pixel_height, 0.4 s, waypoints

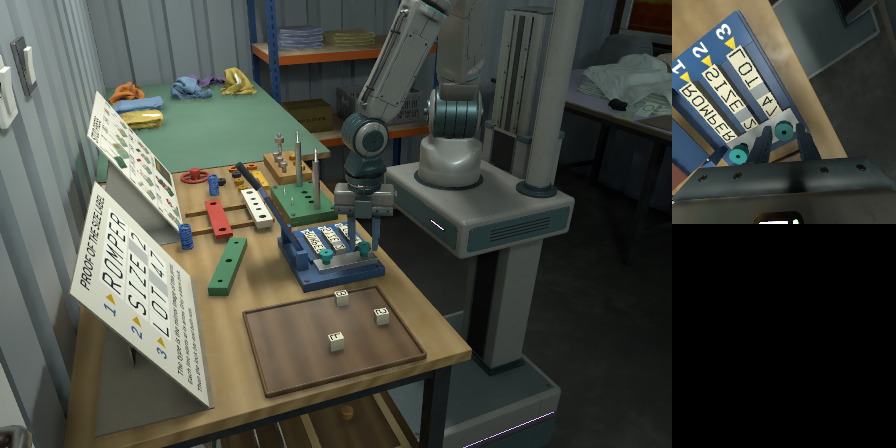R 48 508 905, 0 100 0, 100 0 -10, 33. Base. Camera 569, -1 46 89, 100 1 0

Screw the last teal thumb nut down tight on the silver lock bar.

R362242061500392500500 B500500500
